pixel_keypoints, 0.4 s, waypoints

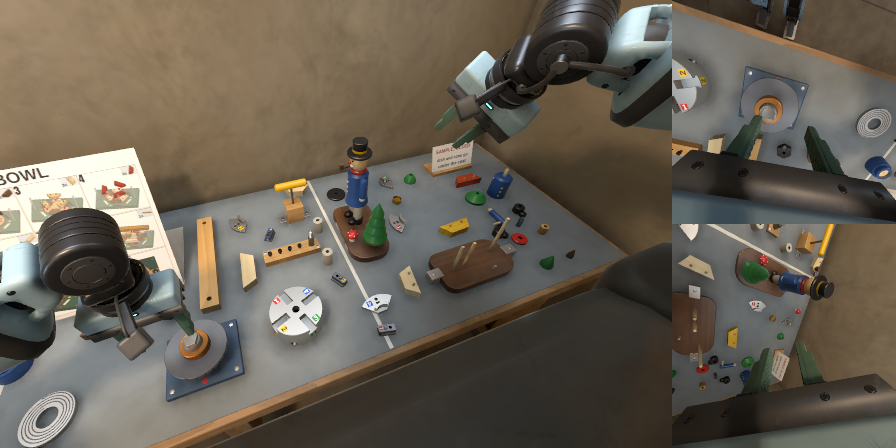R 198 -157 506, -21 18 96, -71 -71 -2, 33. L -268 173 462, -1 70 72, -92 28 -28, 60. Base. Head -20 45. Camera 571, 0 -70 -71

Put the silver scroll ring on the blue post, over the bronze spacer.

R667297499 L140666388157767366256679448 E501500
